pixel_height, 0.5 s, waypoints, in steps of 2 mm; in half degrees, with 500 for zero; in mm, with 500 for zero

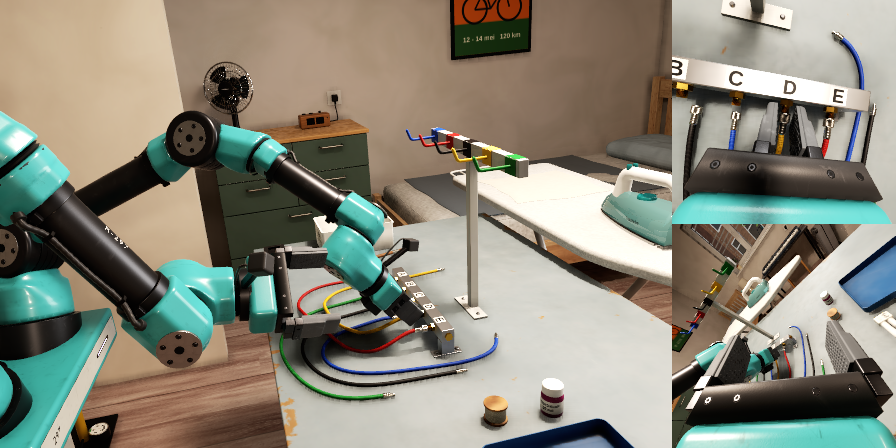R -48 322 661, 96 14 24, 12 56 -82, 94. L 99 520 933, 63 77 13, 21 0 -98, 18. Camera 1370, -3 33 94, 100 9 0

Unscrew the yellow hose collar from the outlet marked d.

R322288524 L407312425499500500490
